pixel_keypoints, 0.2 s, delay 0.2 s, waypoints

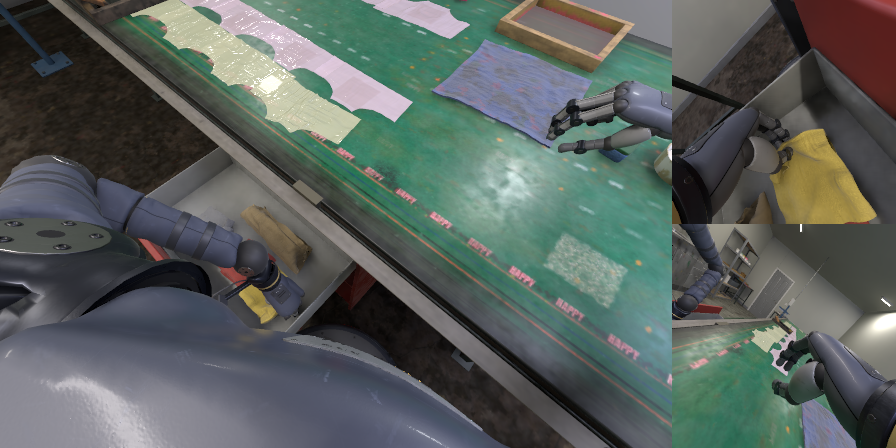R 378 -142 456, -51 15 85, -73 -61 -33, 21, tips 15 29 124, 23 65 125, 6 65 125, -10 40 66, -21 39 60. L -142 213 721, -17 32 93, -72 -69 11, 0, tips 17 -43 122, 23 -58 125, 6 -56 124, -10 -43 56, -22 -42 51. Base. Head 22 62. Camera 1348, 0 -47 -88

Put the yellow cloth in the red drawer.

R835315500730385502717357498t500500500i500500500m500500500r500500500l501500499 L445614502443616502448624501t499505501i500498500m500496500r500503505l501502505 B500500500 E504500
